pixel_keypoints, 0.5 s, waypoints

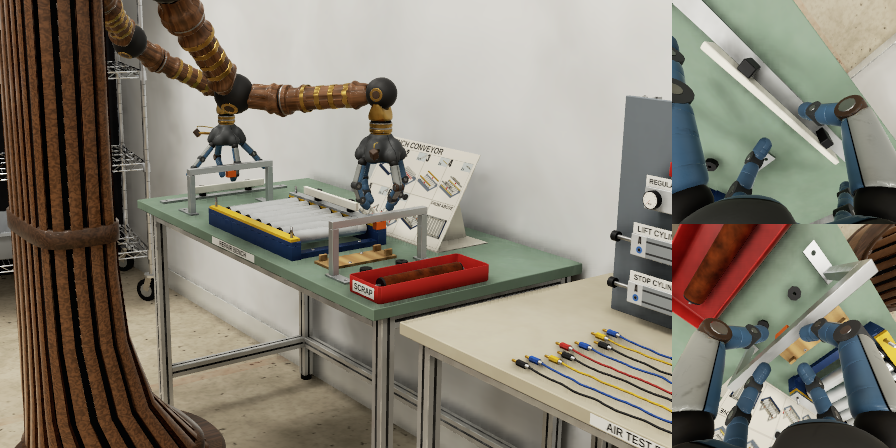R 115 -60 2643, 0 97 24, -56 -20 80, 64, tips 0 -42 179, 42 0 179, 0 42 179, -42 0 179. L -379 -173 3527, -1 97 24, -56 -21 81, 60, tips 0 40 179, 146 0 158, 0 -40 178, -146 0 158. Base. Camera 1568, 0 -97 -24

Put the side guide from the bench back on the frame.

R543397500553469499532460501t500500500i500500500m501500500r500500499 L391385502387433501396438504t500492500i500500500m500507500 B500500500
